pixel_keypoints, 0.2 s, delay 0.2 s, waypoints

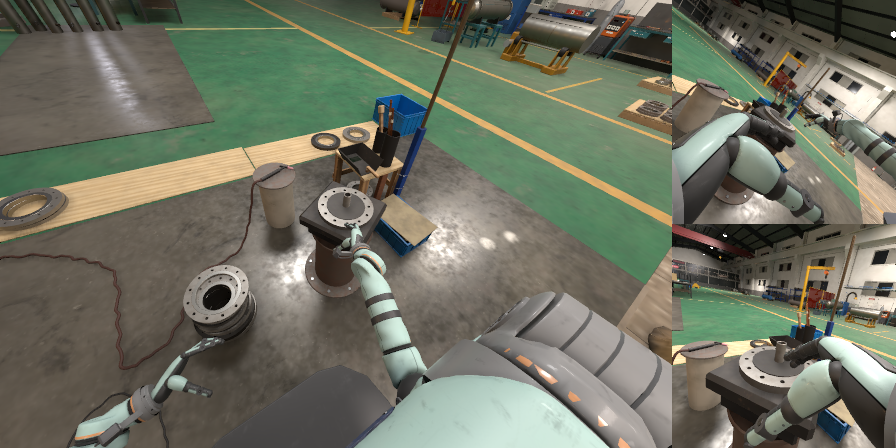R 19 46 768, -56 9 82, 43 -82 38, 81, tips 13 -10 103, 18 89 104, 3 90 105. L -278 322 507, 99 2 17, 9 79 -60, 81, tips 13 10 103, 18 -89 104, 3 -89 105. Camera 1343, 9 -64 -76

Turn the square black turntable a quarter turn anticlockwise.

R520505513494529520506493516t500500500 L318717499372751499382673499
